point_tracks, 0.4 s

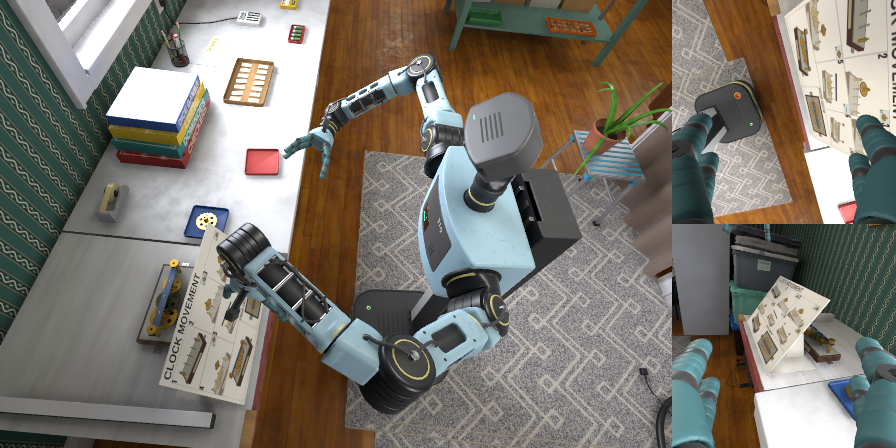R -95 -193 1183, -45 80 -39, -87 -49 1, 112, tips 19 -66 131, 19 66 131, -19 66 131, -19 -66 131. L -165 158 803, -7 53 85, -93 -34 13, 112, tips 19 66 131, 19 -66 131, -19 -66 131, -19 66 131. Base. Camera 1166, 7 -53 -85
0: (322.5, 134.7, 1.231)
1: (322.9, 172.0, 1.183)
2: (286.4, 151.3, 1.184)
3: (0.019, -0.066, 0.131)
4: (0.019, 0.066, 0.131)
5: (-0.019, 0.066, 0.131)
6: (-0.019, -0.066, 0.131)
10: (250.9, 273.8, 0.701)
11: (230.0, 285.9, 0.811)
12: (286.0, 308.2, 0.794)
13: (0.019, 0.066, 0.131)
14: (0.019, -0.066, 0.131)
15: (-0.019, -0.066, 0.131)
16: (-0.019, 0.066, 0.131)
base: (0.000, 0.000, 0.000)

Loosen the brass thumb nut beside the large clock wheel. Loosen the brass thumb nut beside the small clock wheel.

0: (309.5, 154.0, 1.179)
1: (328.5, 192.5, 1.163)
2: (288.8, 183.2, 1.103)
10: (250.8, 273.8, 0.701)
11: (229.9, 285.9, 0.812)
12: (285.9, 308.3, 0.794)
